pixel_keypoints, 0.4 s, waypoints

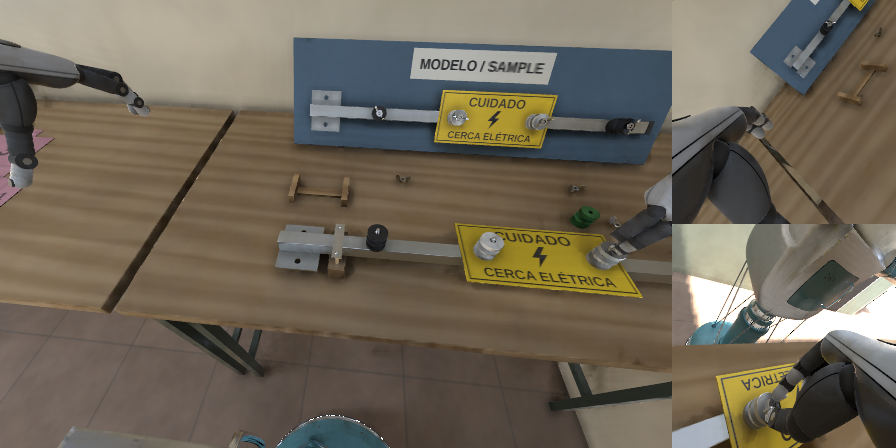R 402 27 371, 1 63 78, -85 41 -33, 2, tips 12 34 123, 17 57 125, 6 44 69. L -305 -98 336, 0 63 78, -36 72 -59, 96, tips 15 33 110, 21 -126 110, 4 -126 112. Base. Head 6 51. Camera 413, 0 -63 -78

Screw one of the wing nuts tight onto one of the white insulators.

R870429501790527493779527512t503500500i499500500m500500500 L167216503215426503296348502t499500500i500500500m500500500 B500500500 E501500
